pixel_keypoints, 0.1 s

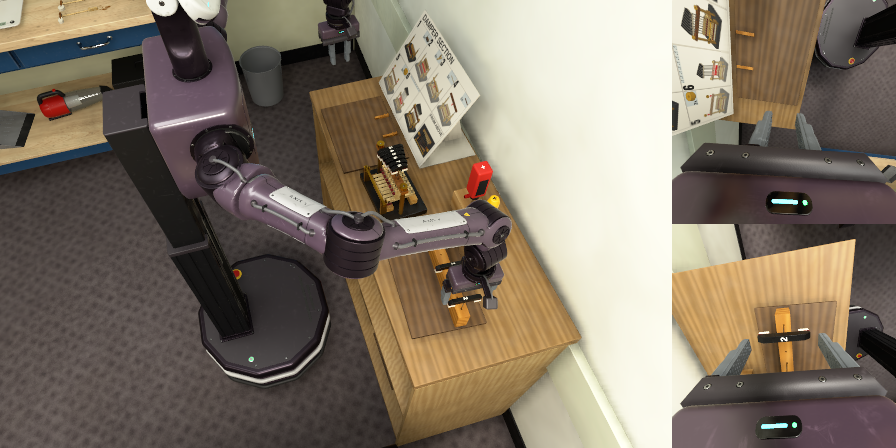R 309 167 1168, 5 55 84, -98 19 -7, 98. L 12 -501 1490, 4 55 83, -95 29 -14, 33. Base. Camera 1229, -4 -55 -83

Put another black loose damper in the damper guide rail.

R638567501 L501199500495255500511248500 B500500500
